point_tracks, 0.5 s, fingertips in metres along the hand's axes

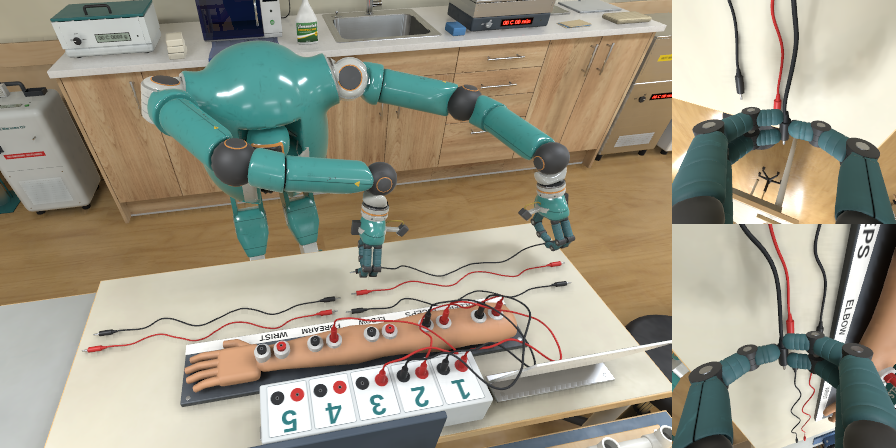R 68 112 958, -11 89 45, 14 46 -88, 4, tips 0 -13 129, 12 7 130, -12 10 131. L 539 52 1014, 24 85 47, -22 -42 88, 5, tips 0 13 129, 12 -8 131, -12 -10 131. Base. Camera 780, -1 -74 -67
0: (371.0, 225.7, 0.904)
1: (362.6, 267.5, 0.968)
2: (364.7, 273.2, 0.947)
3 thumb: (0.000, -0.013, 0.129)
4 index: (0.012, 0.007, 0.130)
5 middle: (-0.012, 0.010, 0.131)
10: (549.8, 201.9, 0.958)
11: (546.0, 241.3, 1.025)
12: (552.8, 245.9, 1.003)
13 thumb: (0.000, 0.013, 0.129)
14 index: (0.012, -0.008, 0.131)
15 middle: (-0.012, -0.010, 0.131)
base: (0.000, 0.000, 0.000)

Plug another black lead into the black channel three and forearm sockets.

0: (356.1, 195.8, 0.793)
1: (364.5, 244.7, 0.857)
2: (365.6, 249.6, 0.839)
3 thumb: (0.000, 0.003, 0.119)
4 index: (0.012, -0.005, 0.123)
5 middle: (-0.012, -0.004, 0.122)
10: (547.5, 165.4, 0.882)
11: (541.9, 216.8, 0.926)
12: (550.0, 218.5, 0.908)
13 thumb: (0.000, -0.002, 0.120)
14 index: (0.012, 0.003, 0.123)
15 middle: (-0.012, 0.004, 0.123)
